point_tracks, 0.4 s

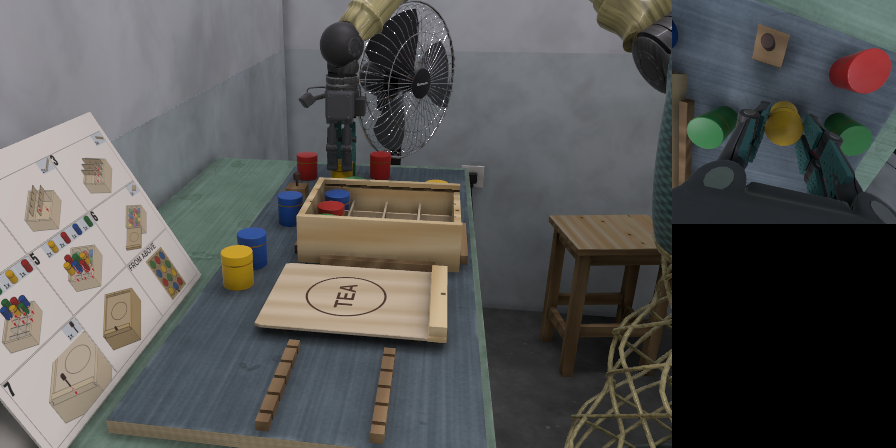R 12 -138 1335, 0 92 39, 16 -38 91, 44. Base. Camera 469, -1 -92 -38
0: (340.7, 100.3, 1.289)
1: (338.3, 161.8, 1.306)
2: (342.9, 153.1, 1.364)
base: (0.000, 0.000, 0.000)

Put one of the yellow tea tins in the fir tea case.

0: (341.8, 65.6, 1.253)
1: (339.6, 128.8, 1.275)
2: (343.6, 122.4, 1.324)
